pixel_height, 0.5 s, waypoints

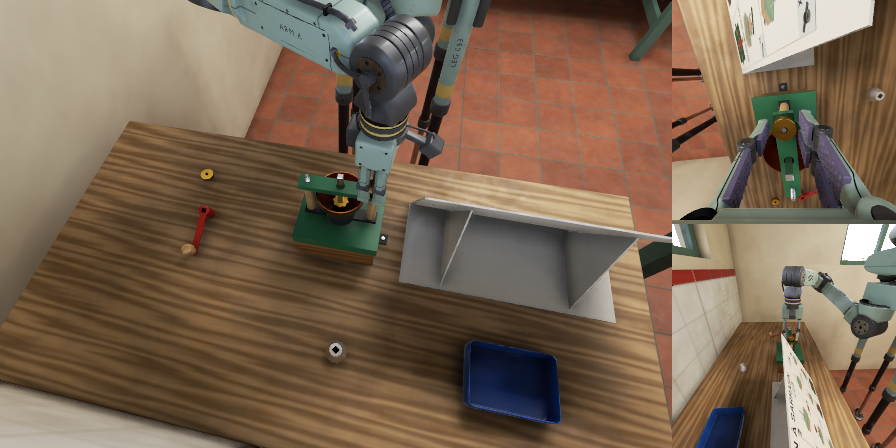R 55 516 346, 0 100 0, -33 0 -95, 37. Base. Camera 725, -2 89 46, 100 2 0

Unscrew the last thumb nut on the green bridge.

R374183209500508500482
